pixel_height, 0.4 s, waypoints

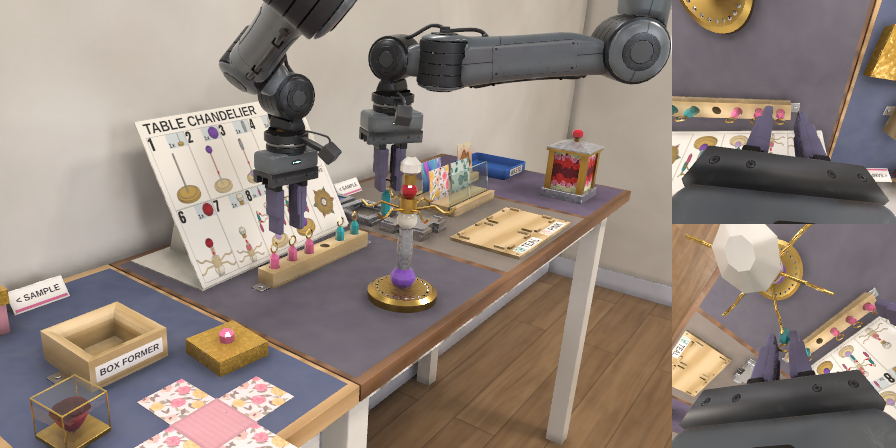R 98 309 1060, 0 100 0, -96 0 -30, 17. L -71 363 994, 1 100 -1, -74 0 -67, 32. Base. Camera 483, 1 34 94, 100 -3 0

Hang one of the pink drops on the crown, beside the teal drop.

R387182174500500500492 L276226104500483501500 B500500500
